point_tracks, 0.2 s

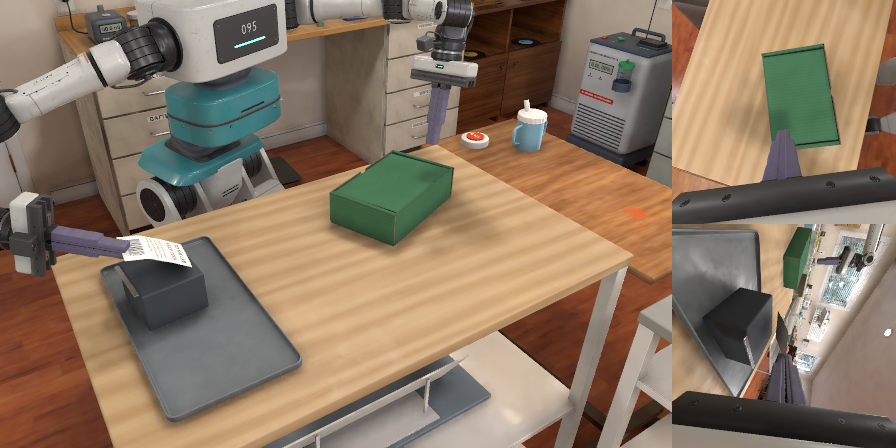R -351 41 977, 99 17 2, 16 -88 -45, 0. L 209 -185 1295, -11 94 33, -81 -28 51, 0. Base. Camera 695, -1 -84 -54
0: (46.2, 235.7, 0.975)
1: (119.5, 253.3, 0.982)
2: (119.5, 242.7, 0.973)
10: (441.2, 80.9, 1.256)
11: (427.7, 136.4, 1.301)
12: (436.0, 138.3, 1.290)
base: (0.000, 0.000, 0.000)

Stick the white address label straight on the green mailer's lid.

0: (85.9, 218.8, 1.011)
1: (153.5, 239.8, 1.008)
2: (153.8, 229.5, 0.998)
